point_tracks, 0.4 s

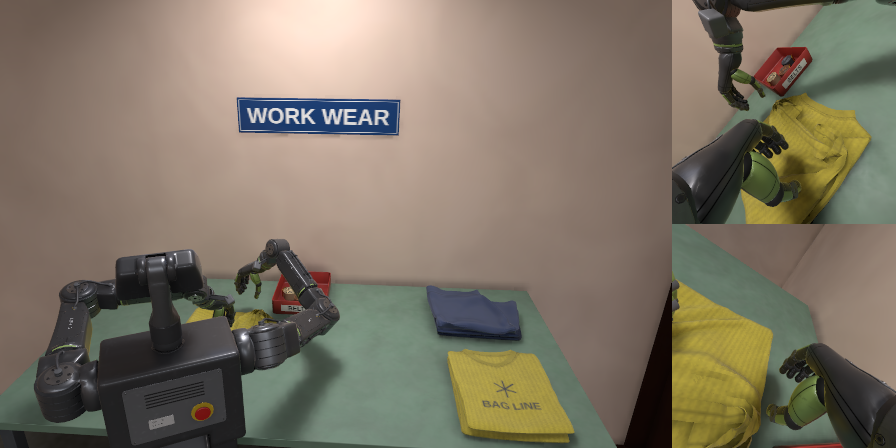R -311 245 1739, -7 92 39, -91 -21 34, 48, tips 15 15 125, 21 78 125, 4 78 126, -13 79 122, -27 81 109. L -355 328 1539, -5 93 37, -36 33 -87, 48, tips 15 -15 124, 21 -78 125, 4 -79 125, -13 -79 122, -27 -81 109. Base. Camera 994, 0 -93 -37
0: (247.6, 261.8, 1.692)
1: (255.9, 294.3, 1.727)
2: (239.5, 289.3, 1.750)
3: (0.015, 0.015, 0.125)
4: (0.021, 0.078, 0.125)
5: (0.004, 0.078, 0.126)
6: (-0.013, 0.079, 0.122)
7: (-0.027, 0.081, 0.109)
10: (220.6, 294.0, 1.495)
11: (215.9, 333.0, 1.509)
12: (228.1, 321.8, 1.569)
13: (0.015, -0.015, 0.124)
14: (0.021, -0.078, 0.125)
15: (0.004, -0.079, 0.125)
16: (-0.013, -0.079, 0.122)
17: (-0.027, -0.081, 0.109)
base: (0.000, 0.000, 0.000)

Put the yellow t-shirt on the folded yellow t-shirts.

0: (242.0, 260.1, 1.703)
1: (251.7, 292.3, 1.737)
2: (235.3, 288.1, 1.761)
3: (0.015, 0.014, 0.125)
4: (0.021, 0.078, 0.126)
5: (0.004, 0.079, 0.126)
10: (211.4, 291.5, 1.506)
11: (209.6, 330.7, 1.520)
12: (218.1, 318.7, 1.583)
13: (0.015, -0.014, 0.125)
17: (-0.027, -0.080, 0.110)
